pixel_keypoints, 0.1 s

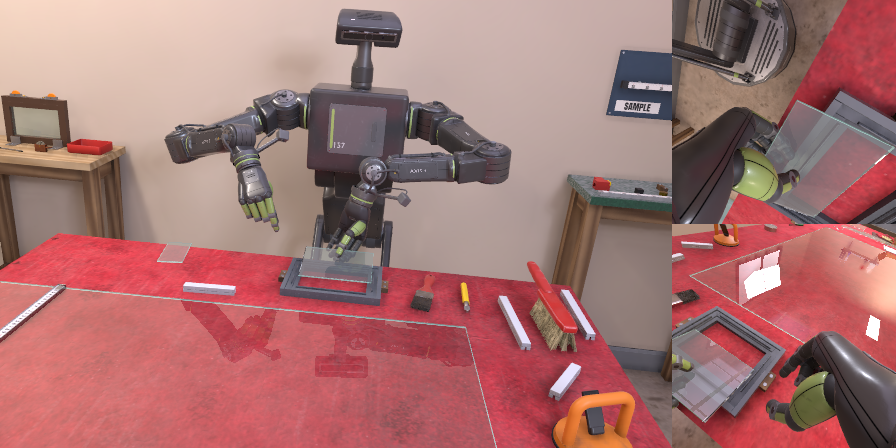R -143 -3 1340, 31 87 37, 13 35 -93, 18, tips 15 23 125, 15 70 126, 6 43 75, -10 40 66, -21 39 60. L 11 78 1403, -53 76 -39, -11 -51 -85, 13, tips 15 -31 124, 22 -55 122, 4 -61 125, -12 -61 122, -28 -63 109. Base. Camera 593, 7 -94 -35

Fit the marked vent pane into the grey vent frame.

R420427500438493497439501502i500500500m500500500r500500500l500500500 L528491499503540497504552501t500498500i496484504m500500500r499500500l500500500 B500500500
